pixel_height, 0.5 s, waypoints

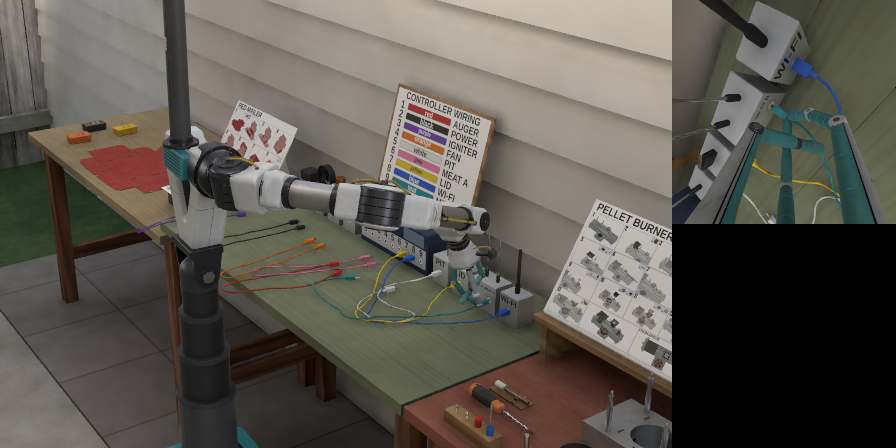R 377 1280 2446, 34 91 22, -76 41 -50, 38, tips 0 54 154, 5 9 199, -6 9 199. Base. Camera 1330, 0 40 92, 100 0 0

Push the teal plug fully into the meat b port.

R479300047501500499509t500500500i487475491m513475491 B500500500
